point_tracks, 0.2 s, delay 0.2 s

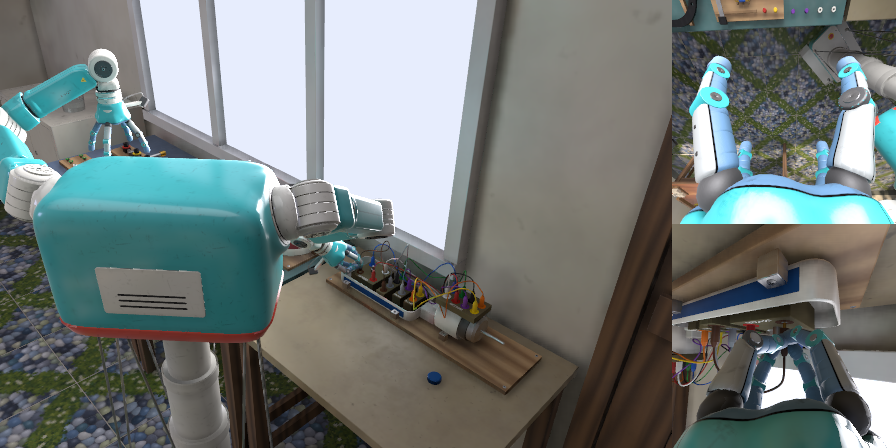R 63 127 1706, 73 47 50, 25 -86 44, 1, tips 0 -1 118, 6 0 120, 0 13 122, -11 0 122. L -566 -199 1465, -1 86 51, 100 4 -4, 126, tips 0 73 123, 73 0 123, 0 -73 123, -73 0 123. Base. Camera 1046, 2 -86 -50
0: (326.9, 247.1, 1.646)
1: (355.0, 267.9, 1.701)
2: (356.7, 261.7, 1.711)
3: (0.000, -0.001, 0.118)
4: (0.006, 0.000, 0.120)
5: (0.000, 0.013, 0.122)
6: (-0.011, 0.000, 0.122)
10: (109.4, 102.1, 1.404)
11: (145.7, 147.7, 1.462)
12: (90.6, 145.8, 1.467)
13: (0.000, 0.073, 0.123)
14: (0.073, 0.000, 0.123)
15: (0.000, -0.073, 0.123)
16: (-0.073, 0.000, 0.123)
base: (0.000, 0.000, 0.000)

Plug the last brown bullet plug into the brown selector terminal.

0: (327.2, 247.9, 1.648)
1: (355.3, 268.7, 1.703)
2: (356.8, 262.8, 1.712)
3: (0.000, 0.020, 0.097)
4: (-0.030, 0.000, 0.081)
5: (0.000, -0.026, 0.083)
6: (0.028, 0.000, 0.082)
10: (109.7, 102.1, 1.404)
11: (145.9, 147.7, 1.462)
12: (90.9, 145.8, 1.468)
